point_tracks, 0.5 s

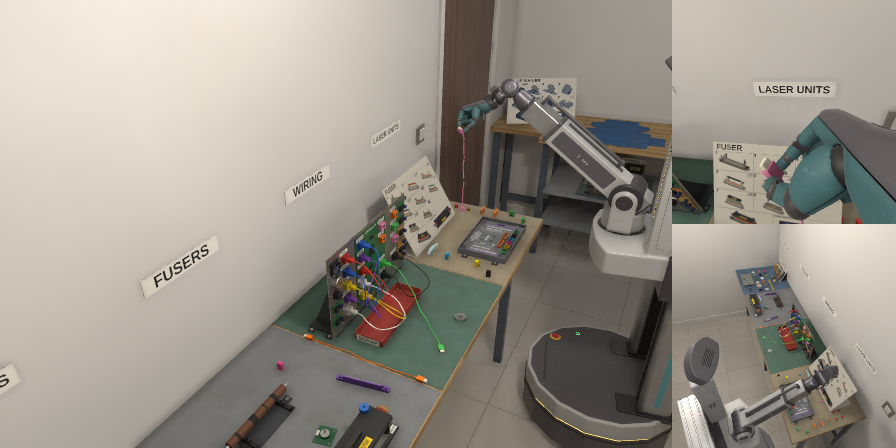R 493 -369 2012, -40 92 -6, -74 -28 61, 0, tips 18 34 121, 16 61 122, 7 32 72, -8 29 65, -18 31 58. Base. Camera 1964, -6 -88 -47
0: (473.1, 100.5, 2.019)
1: (463.7, 128.8, 2.006)
2: (459.1, 127.9, 2.018)
3: (0.018, 0.034, 0.121)
4: (0.016, 0.061, 0.122)
5: (0.007, 0.032, 0.072)
6: (-0.008, 0.029, 0.065)
7: (-0.018, 0.031, 0.058)
base: (0.000, 0.000, 0.000)

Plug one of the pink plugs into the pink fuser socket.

0: (481.4, 97.1, 2.024)
1: (464.9, 123.0, 2.024)
2: (461.5, 121.7, 2.040)
3: (0.018, 0.040, 0.120)
4: (0.017, 0.054, 0.121)
6: (-0.008, 0.030, 0.063)
7: (-0.017, 0.031, 0.059)
